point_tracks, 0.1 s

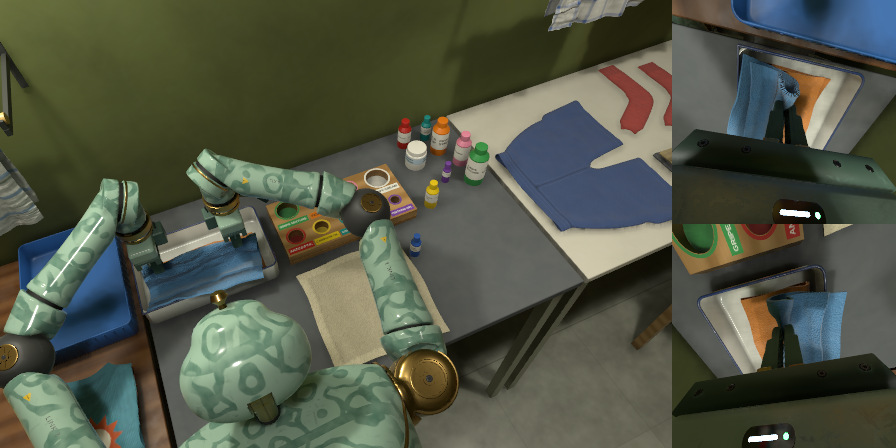R -215 34 1076, 4 61 79, 39 72 -57, 5. L -372 87 1041, 5 60 80, -38 -73 57, 5. Base. Camera 967, -4 -60 -80
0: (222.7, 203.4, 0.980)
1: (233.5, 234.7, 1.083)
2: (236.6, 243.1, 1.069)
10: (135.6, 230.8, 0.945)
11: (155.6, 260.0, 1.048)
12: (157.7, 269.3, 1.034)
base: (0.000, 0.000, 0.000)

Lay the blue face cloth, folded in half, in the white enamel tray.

0: (223.1, 203.8, 0.994)
1: (234.1, 234.8, 1.096)
2: (236.9, 242.3, 1.083)
10: (136.6, 231.1, 0.959)
11: (155.9, 260.2, 1.061)
12: (157.9, 268.8, 1.048)
